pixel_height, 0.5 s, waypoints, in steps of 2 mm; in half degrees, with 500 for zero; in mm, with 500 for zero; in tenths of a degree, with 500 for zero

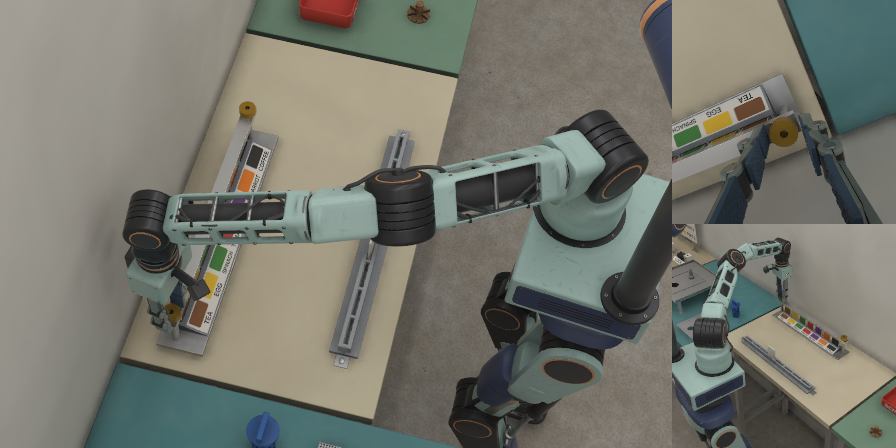R -221 1623 821, 1 100 1, -39 1 -92, 38. Base. Camera 2585, 2 85 52, 100 -3 0

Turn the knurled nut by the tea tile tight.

R169309481499375499500 B500500500
